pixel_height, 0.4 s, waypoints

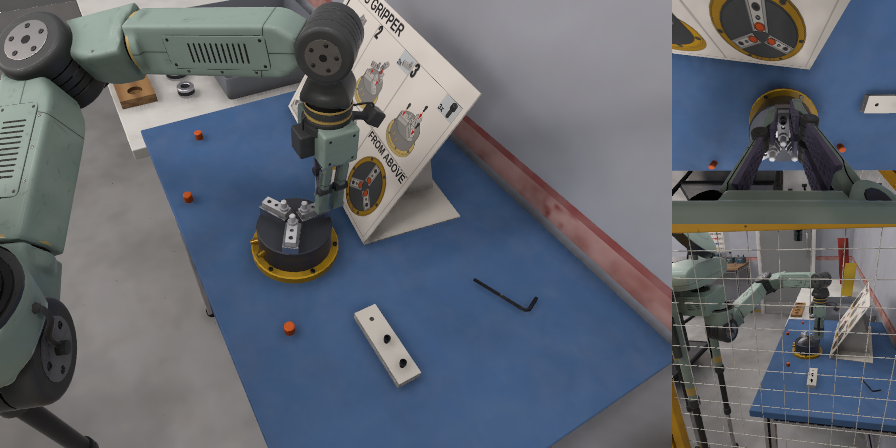R 2 498 495, 0 100 0, 46 0 -89, 15. Camera 601, 3 75 66, 100 -4 0

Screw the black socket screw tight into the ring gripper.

R321192104499387500500
